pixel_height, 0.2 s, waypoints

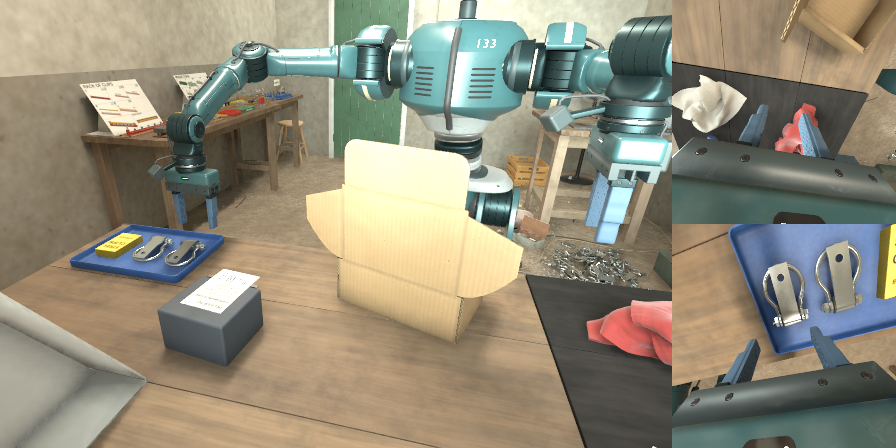R -317 363 838, -1 100 -2, -95 0 30, 71. L 342 205 466, 0 100 -1, 32 1 95, 44. Base. Camera 442, 0 40 91, 100 -1 0

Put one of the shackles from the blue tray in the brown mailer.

R197220079 L599224237500500500500 B499474524
